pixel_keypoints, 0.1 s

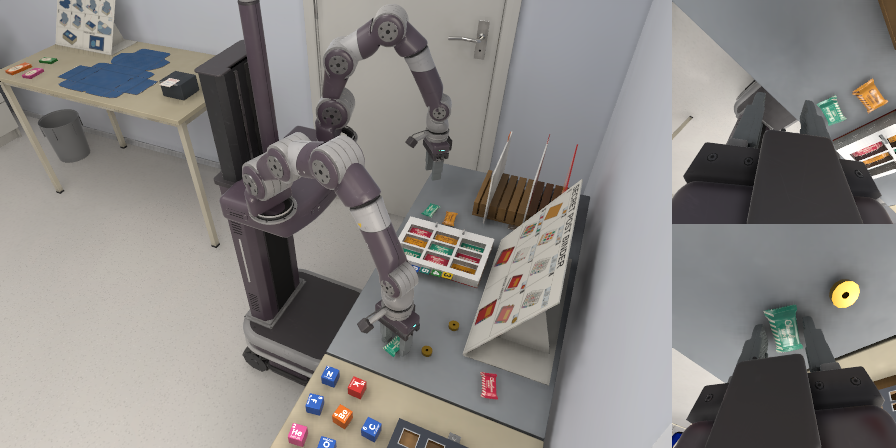R 142 282 1187, 5 75 66, 68 45 -57, 46. L 308 -167 1582, 4 75 66, 20 64 -74, 46. Base. Camera 1016, -5 -75 -66

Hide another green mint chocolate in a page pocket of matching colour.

R560627500551666495567684504 L599371500599429500592411500 B500500500
